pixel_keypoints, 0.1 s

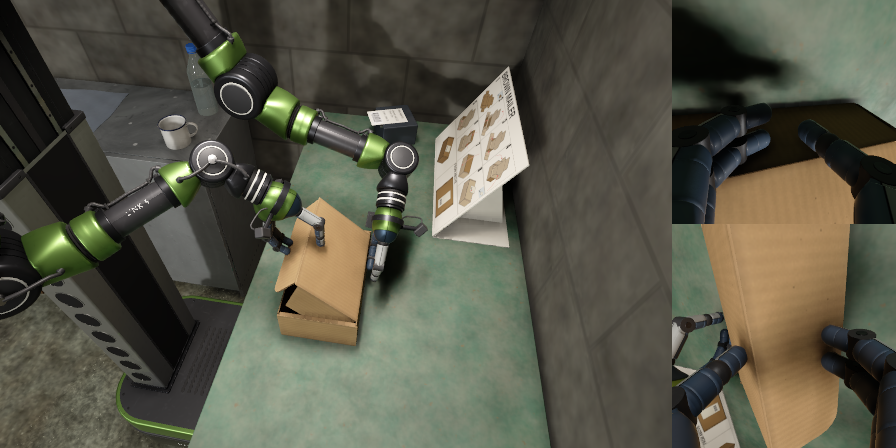R -68 37 815, 36 66 66, -92 13 37, 57, tips 0 -38 145, 12 37 146, -12 37 146. L 87 100 887, -15 88 46, -12 44 -89, 20, tips 0 20 146, 12 -18 147, -12 -18 147. Base. Camera 804, 0 -66 -75

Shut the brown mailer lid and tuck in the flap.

R450471505489530510457534505t500501500i500498500m500499500 L550495500538573503538560497t500500500i500500500m500500500 B500500500
